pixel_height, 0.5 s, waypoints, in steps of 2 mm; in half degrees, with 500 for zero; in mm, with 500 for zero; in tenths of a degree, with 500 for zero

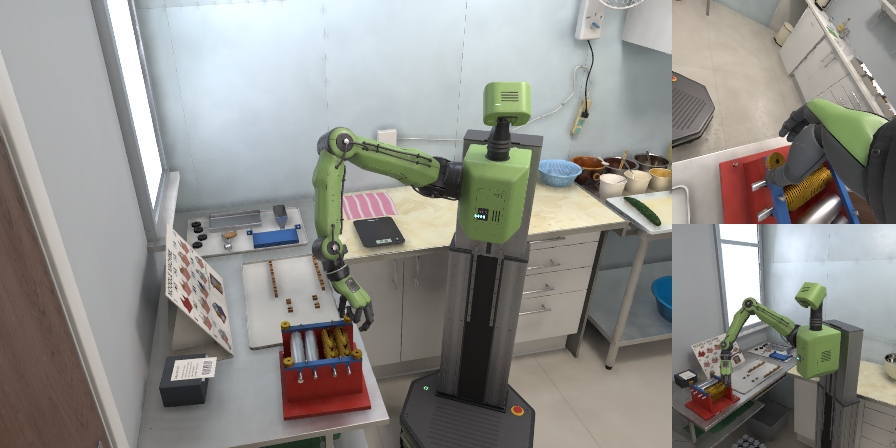R 17 975 1191, -14 99 -1, 81 11 -57, 56, tips 18 9 125, 24 79 125, 6 79 126, -10 41 66. Base. Camera 1973, -2 49 87, 100 3 0

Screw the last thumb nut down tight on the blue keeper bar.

R349317500504467498491t497503500i500493500m500492500r500500500
